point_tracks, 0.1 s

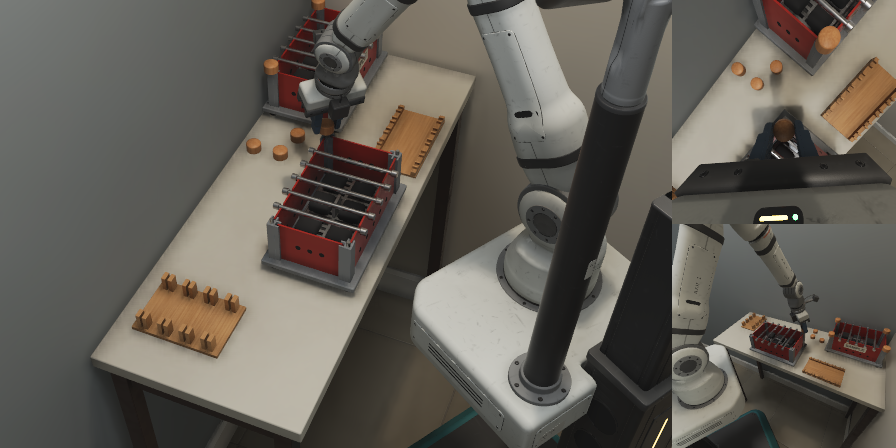R -18 -184 1715, -11 47 88, 92 -28 27, 29. Base. Camera 1271, 0 -68 -73
0: (332.4, 83.6, 1.610)
1: (312.7, 126.1, 1.708)
2: (337.5, 119.5, 1.721)
base: (0.000, 0.000, 0.000)

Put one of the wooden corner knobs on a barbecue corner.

0: (332.7, 88.1, 1.616)
1: (314.0, 130.1, 1.715)
2: (336.7, 123.9, 1.728)
